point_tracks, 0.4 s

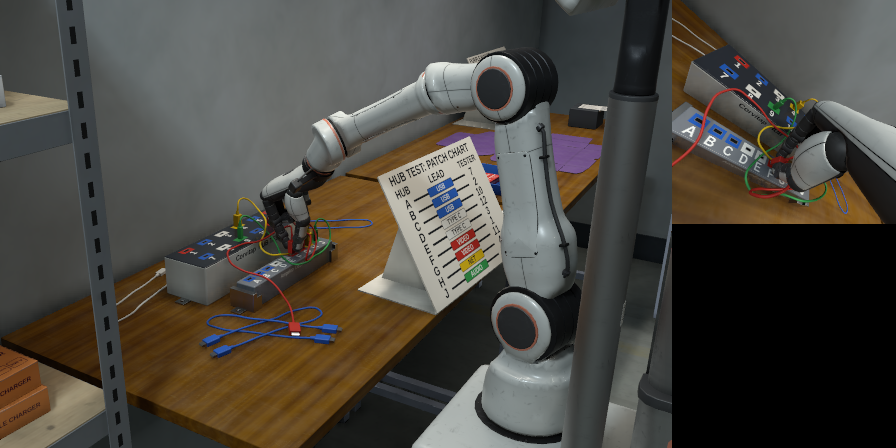R -97 37 1587, 8 87 49, -79 -24 56, 0, tips 21 50 177, 23 77 178, 9 64 89, -14 61 79, -31 60 72. Base. Camera 1560, 1 -93 -36
0: (283.3, 190.7, 1.528)
1: (293.3, 241.7, 1.582)
2: (286.3, 239.3, 1.593)
3: (0.021, 0.050, 0.177)
4: (0.023, 0.077, 0.178)
5: (0.009, 0.064, 0.089)
6: (-0.014, 0.061, 0.079)
7: (-0.031, 0.060, 0.072)
base: (0.000, 0.000, 0.000)

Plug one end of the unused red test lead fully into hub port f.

0: (283.4, 194.3, 1.531)
1: (294.0, 245.3, 1.583)
2: (287.3, 242.8, 1.595)
3: (0.023, 0.073, 0.169)
4: (0.027, 0.055, 0.169)
5: (0.009, 0.064, 0.090)
6: (-0.015, 0.061, 0.080)
7: (-0.030, 0.059, 0.073)
